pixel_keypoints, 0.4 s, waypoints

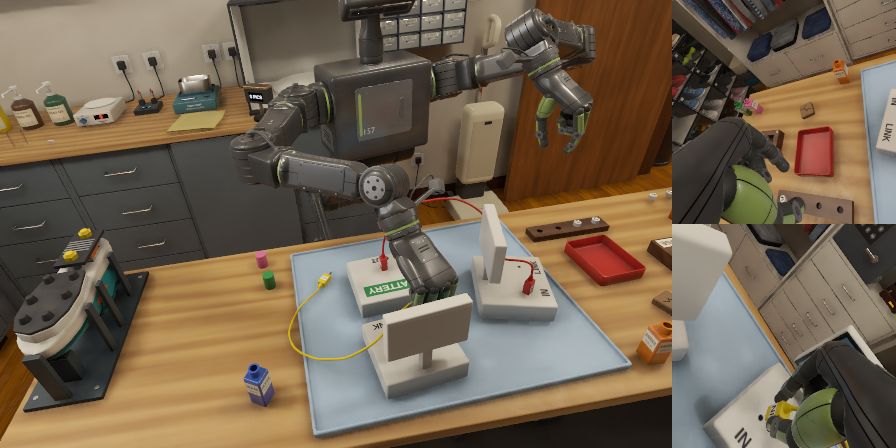R 158 142 681, 5 86 52, 56 40 -72, 5, tips 14 31 125, 16 58 126, 7 45 63, -11 43 56, -22 42 51. L 438 -159 811, 9 82 57, -66 -38 65, 17, tips 15 -25 124, 15 -69 125, 6 -43 74, -10 -40 66, -22 -39 59. Base. Camera 612, -9 -82 -57

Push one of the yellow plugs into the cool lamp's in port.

R598539506590622502598631508t502514497i502486495m500500500r500500500l501500500 L732289500707375502729383498t500501500i501500500m500500500r500500500l501500500 B499501500
